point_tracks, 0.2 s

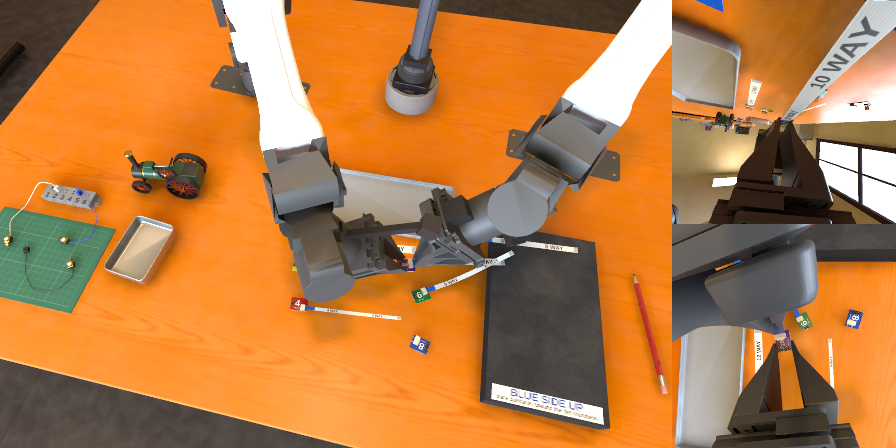R 93 56 619, 51 40 76, 3 87 -49, 19. L 127 53 623, -76 40 52, 10 85 -52, 10. Camera 620, -1 -49 -87
0: (360.0, 229.4, 0.528)
1: (397.1, 249.5, 0.629)
2: (399.8, 274.0, 0.610)
10: (499.3, 226.4, 0.561)
11: (423.5, 268.0, 0.615)
12: (419.3, 249.9, 0.631)

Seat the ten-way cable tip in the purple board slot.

0: (359.9, 229.9, 0.529)
1: (397.4, 251.7, 0.628)
2: (399.7, 273.2, 0.611)
10: (498.8, 226.0, 0.562)
11: (424.1, 272.4, 0.612)
12: (417.8, 245.1, 0.635)
